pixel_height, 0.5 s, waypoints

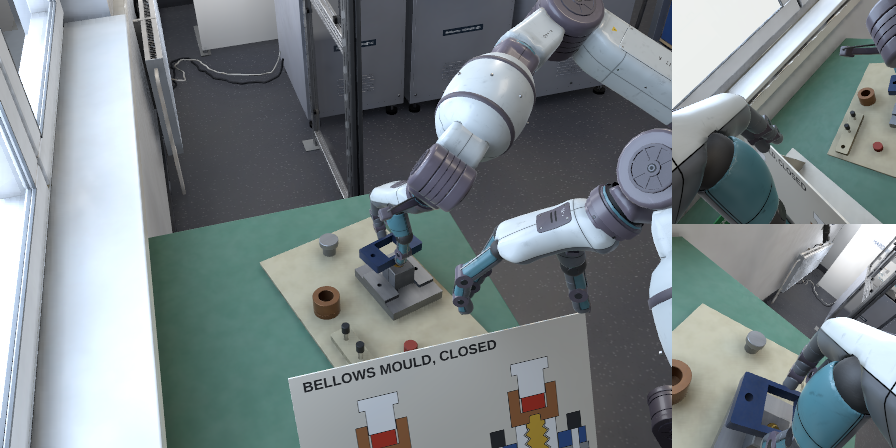R 67 876 954, -1 100 -1, -42 0 91, 34, tips 22 20 153, 21 94 155, 9 56 79. L 212 655 604, 0 100 0, 99 0 -14, 119, tips 21 14 152, 30 -130 154, 6 -130 154. Camera 998, -3 65 76, 100 4 0

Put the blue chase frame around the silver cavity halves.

R399249109500514498485t501524496i503475495m500500500 L523296343
